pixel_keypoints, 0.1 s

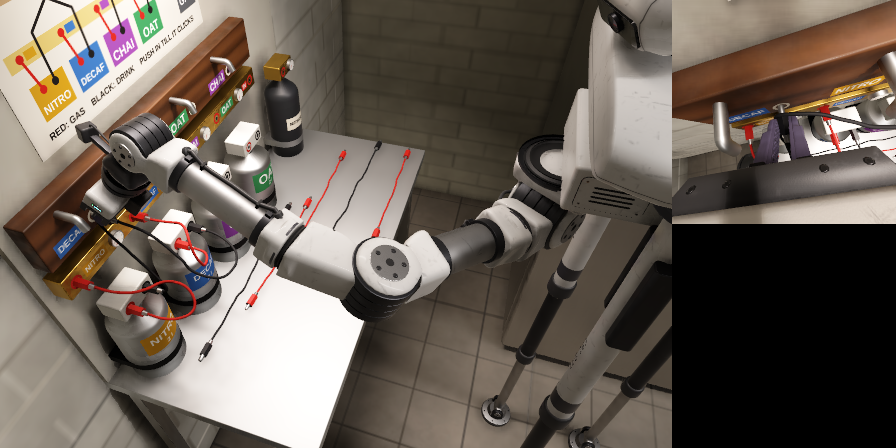R -382 -18 837, -55 40 73, 37 -67 65, 14. Base. Camera 987, -4 -69 -73

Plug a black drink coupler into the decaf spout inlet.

R291435505267488510275477498 B500500500
